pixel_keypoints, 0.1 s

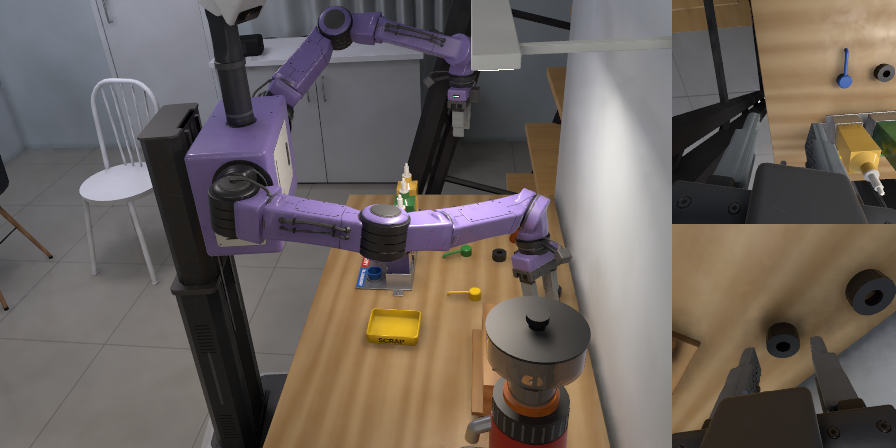R 441 166 1330, 24 92 30, 81 -36 46, 50. L 341 -261 1692, 10 86 51, -44 50 -75, 46. Base. Camera 905, -10 -85 -51

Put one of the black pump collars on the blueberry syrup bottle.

R697552505695638505716617505 L624292500 B500500500
